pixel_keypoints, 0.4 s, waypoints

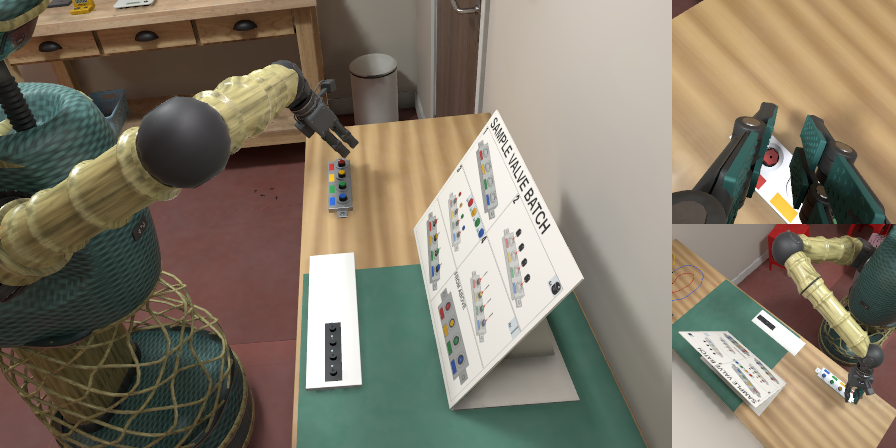R 17 -192 1313, 54 44 72, 51 51 -70, 24. Base. Camera 766, -10 -77 -64

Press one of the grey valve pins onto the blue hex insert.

R469381393500421397508439388 B500500500
